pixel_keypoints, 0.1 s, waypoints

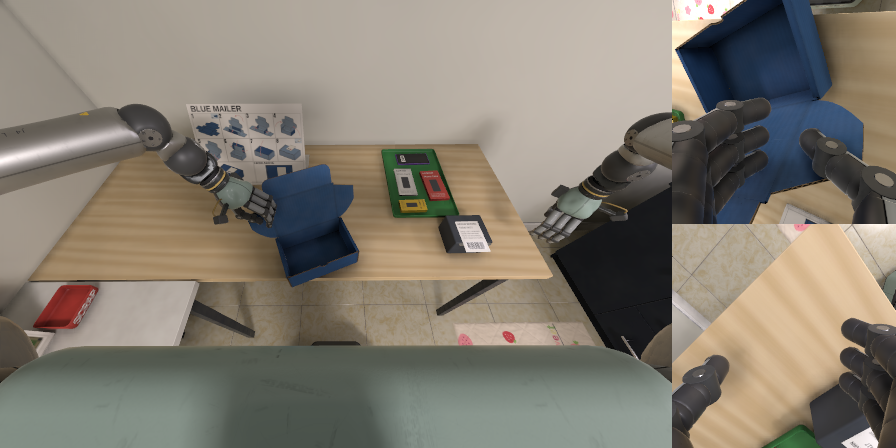R 645 0 687, 1 56 83, -60 66 -44, 84, tips 0 -52 145, 23 50 147, 0 50 146, -23 51 146. L -201 -16 624, 45 52 72, -89 21 41, 22, tips 0 21 145, 23 -19 146, 0 -19 147, -23 -19 147. Base. Head 0 56. Camera 698, 0 -56 -83

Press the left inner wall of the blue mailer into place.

R743460499711481502704518497t500500500i500500500m500501500r500500500 L393450501421492503434486498t500500500i500499500m500500499r500500499 B500500500 E496499
